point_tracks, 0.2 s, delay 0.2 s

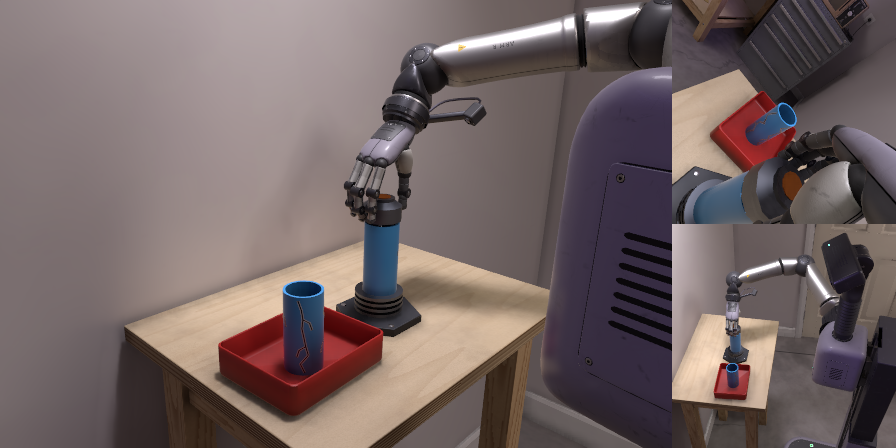R 67 -22 764, -1 95 32, -67 23 -70, 63, tips 13 2 105, 18 77 106, 4 77 106, -10 77 102. Base. Camera 380, 1 -95 -31
0: (388.1, 116.7, 0.726)
1: (402.9, 200.5, 0.793)
2: (365.3, 213.2, 0.735)
3: (0.013, 0.002, 0.105)
4: (0.018, 0.077, 0.106)
5: (0.004, 0.077, 0.106)
6: (-0.010, 0.077, 0.102)
base: (0.000, 0.000, 0.000)

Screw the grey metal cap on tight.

0: (387.8, 116.6, 0.730)
1: (372.6, 198.4, 0.805)
2: (396.7, 214.9, 0.730)
